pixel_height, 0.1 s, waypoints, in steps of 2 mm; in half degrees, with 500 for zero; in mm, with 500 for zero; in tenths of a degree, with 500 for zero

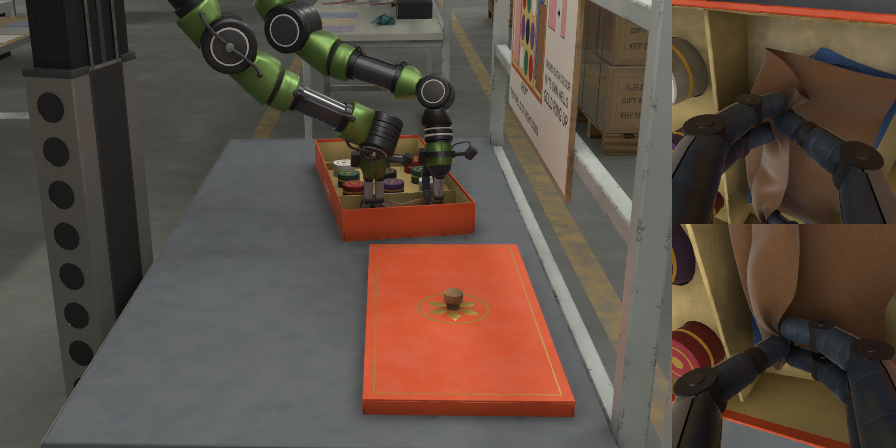R 63 630 1875, -4 94 34, 11 34 -93, 0, tips 0 -5 142, 12 6 144, -12 7 144. L 201 629 1886, -4 94 33, 11 34 -94, 0, tips 0 2 144, 12 -6 147, -12 -12 143. Base. Camera 1480, -1 34 94, 100 2 0

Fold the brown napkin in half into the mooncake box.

R370204423495500500500t500515491i500488494m500489495 L432200423496500500500t500478486i500523488m500508497 B500500500
